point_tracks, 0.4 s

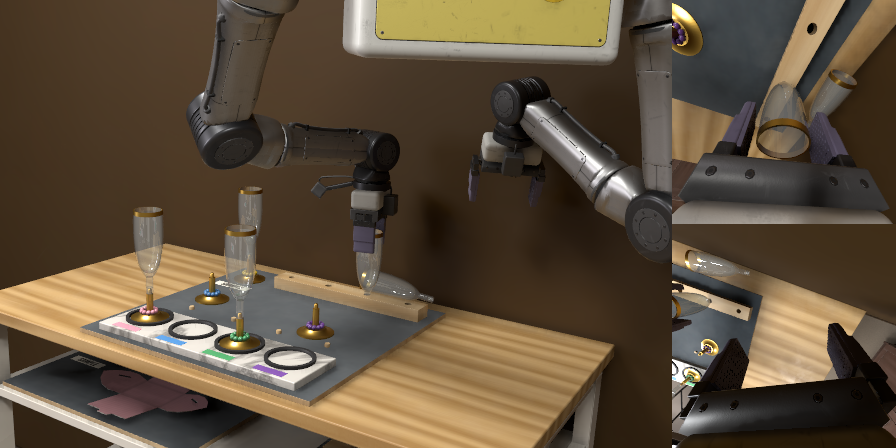R 292 -53 1392, -6 86 51, 99 9 -4, 94. L 63 33 1500, -3 97 23, 31 -21 93, 62. Base. Camera 1379, 3 -97 -23
0: (513.9, 129.4, 1.331)
1: (469.3, 189.5, 1.394)
2: (534.7, 195.5, 1.389)
10: (371.4, 177.9, 1.473)
11: (374.2, 235.9, 1.538)
12: (362.5, 245.8, 1.462)
base: (0.000, 0.000, 0.000)

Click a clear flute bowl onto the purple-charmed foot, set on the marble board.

0: (513.9, 129.5, 1.331)
1: (469.3, 189.6, 1.394)
2: (534.7, 195.5, 1.389)
10: (370.8, 185.8, 1.475)
11: (372.3, 244.5, 1.530)
12: (363.9, 252.1, 1.476)
